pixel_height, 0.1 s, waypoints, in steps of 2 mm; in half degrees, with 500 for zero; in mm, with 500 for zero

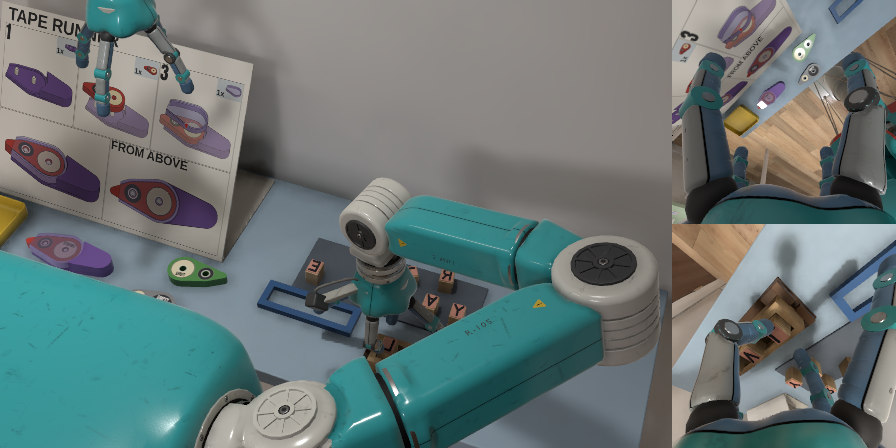R 66 944 688, 8 100 -3, 39 0 92, 33, tips 0 -23 123, 94 0 111, 0 23 123, -92 0 111. L -250 669 881, 0 100 0, 94 0 -35, 126, tips 0 73 123, 73 0 123, 0 -73 123, -73 0 123. Camera 1809, 0 73 68, 100 0 0

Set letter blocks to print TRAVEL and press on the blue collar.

R355296434500501500499t500501500i502500498m500499500r497500498 L133071570500500500500
